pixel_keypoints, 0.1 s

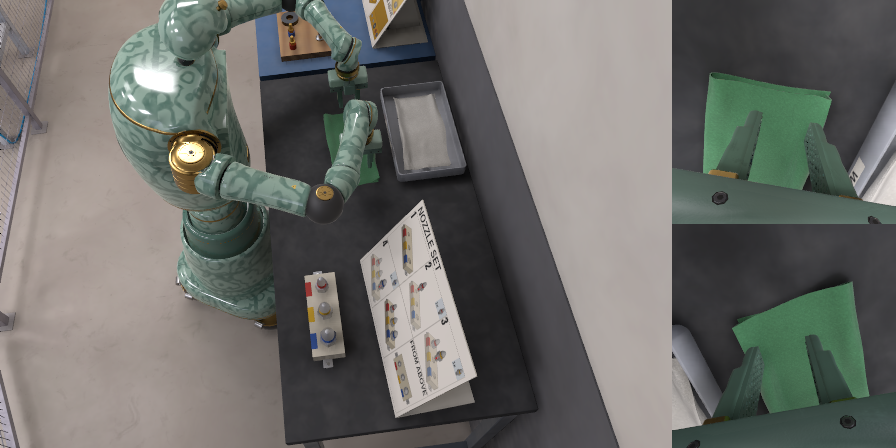R 71 -171 1631, 5 50 87, -100 10 0, 38. L 39 -373 1749, 5 51 86, 99 -14 2, 38. Base. Camera 1402, -4 -50 -87

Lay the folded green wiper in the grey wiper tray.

R506376505518413505498417504 L494282504507322504486327503
